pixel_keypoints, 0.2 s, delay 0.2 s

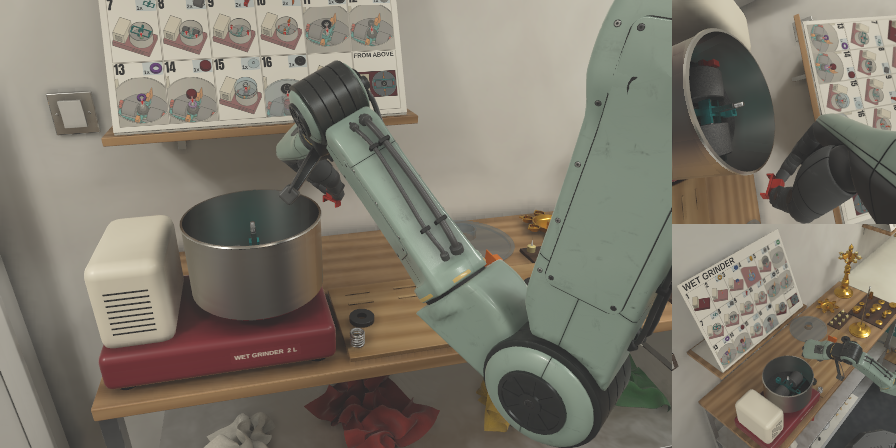R -10 -57 782, 40 49 78, -66 -44 61, 0, tips 19 42 148, 22 69 150, 8 54 76, -14 52 68. Base. Camera 562, -3 -90 -43

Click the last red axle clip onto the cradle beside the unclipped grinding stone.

R421375523469449508466442507t502519493i503482493m500499500r500500500 B500500500
